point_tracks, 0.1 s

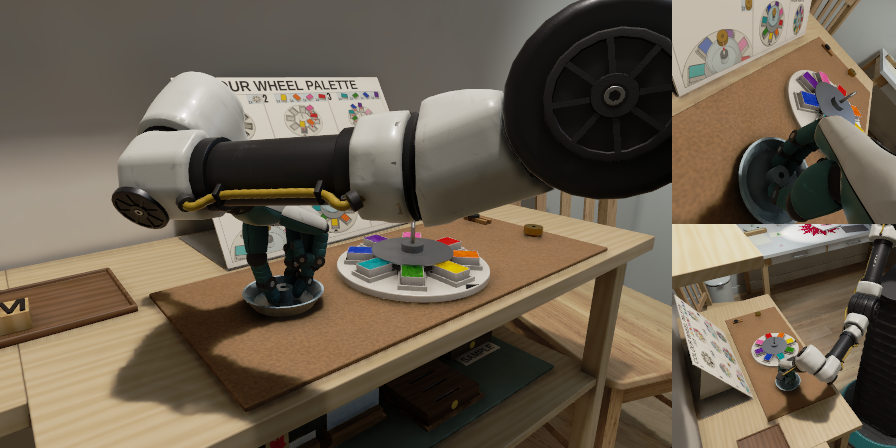R -63 75 547, 1 96 29, 66 -23 72, 14, tips 15 34 124, 24 64 125, 6 62 125, -10 40 61, -21 40 55. Base. Camera 256, -1 -96 -29
0: (276.4, 186.5, 0.512)
1: (270.3, 292.0, 0.535)
2: (292.1, 282.5, 0.559)
3: (0.015, 0.034, 0.124)
4: (0.024, 0.064, 0.125)
5: (0.006, 0.062, 0.125)
6: (-0.010, 0.040, 0.061)
7: (-0.021, 0.040, 0.055)
base: (0.000, 0.000, 0.000)

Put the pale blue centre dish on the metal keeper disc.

0: (280.3, 160.3, 0.508)
1: (278.8, 266.1, 0.535)
2: (291.4, 261.1, 0.549)
3: (0.016, 0.044, 0.121)
4: (0.023, 0.059, 0.124)
5: (0.006, 0.057, 0.123)
6: (-0.010, 0.040, 0.058)
7: (-0.021, 0.040, 0.053)
